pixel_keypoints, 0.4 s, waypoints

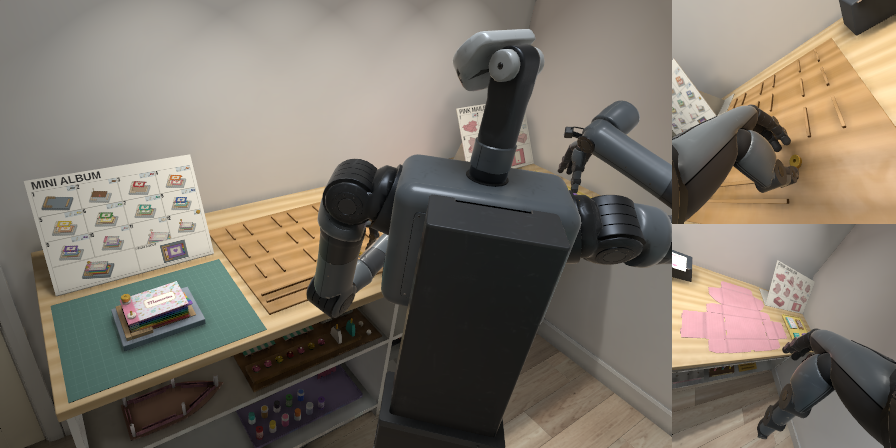R 617 -121 1246, -7 85 52, 21 -50 84, 96, tips 17 -13 122, 29 106 123, 6 107 125, -18 107 121. L 75 62 1431, -6 86 51, 83 33 -45, 33, tips 17 -21 123, 26 -71 124, 6 -71 124, -13 -40 66. Base. Camera 847, 7 -85 -52

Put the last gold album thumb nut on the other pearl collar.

R747366500 L527490510529545511517537508t500500500i500500500m500500500r500500500
